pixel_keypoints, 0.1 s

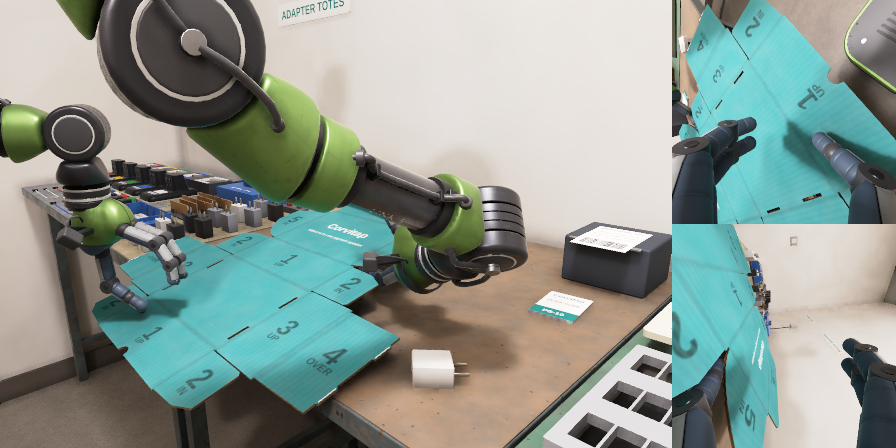R 47 8 713, -50 -30 81, 1 -94 -33, 125, tips 0 -72 146, 12 71 146, -12 71 146. L -257 90 689, 63 77 10, -76 58 30, 61, tips 0 40 146, 12 -38 146, -12 -38 146. Base. Camera 299, -3 -97 -26

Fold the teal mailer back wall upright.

R582549500529571499532437501t500500500i500500501m500500501 L302454535338571535376523534t500499499i500499500m500499500
